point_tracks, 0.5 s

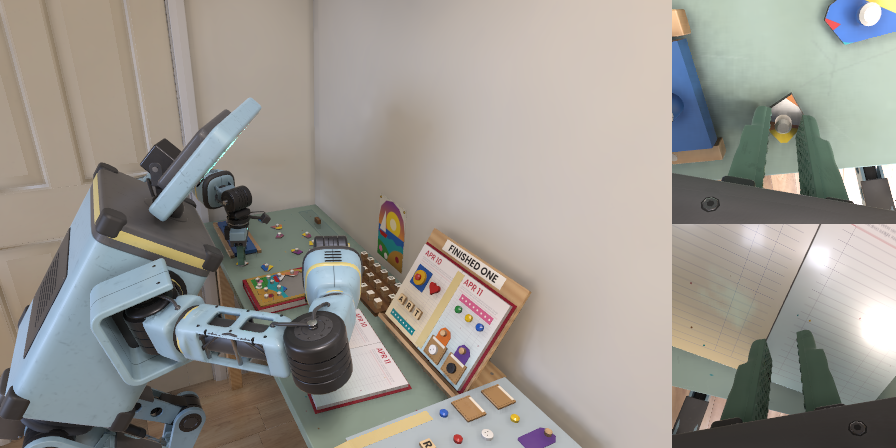R -12 247 1092, -1 90 43, 83 24 -50, 21. L -302 112 1520, -1 90 43, 9 43 -90, 21. Base. Camera 769, 1 -91 -42
0: (329.7, 286.0, 1.041)
1: (322.4, 327.1, 1.102)
2: (337.0, 333.3, 1.082)
10: (237.9, 224.2, 1.469)
11: (240.2, 261.1, 1.502)
12: (241.3, 254.9, 1.538)
base: (0.000, 0.000, 0.000)

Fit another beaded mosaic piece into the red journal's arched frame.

0: (329.6, 286.1, 1.041)
1: (322.4, 327.1, 1.102)
2: (337.0, 333.3, 1.082)
10: (237.9, 224.3, 1.469)
11: (240.4, 260.2, 1.508)
12: (241.2, 255.9, 1.532)
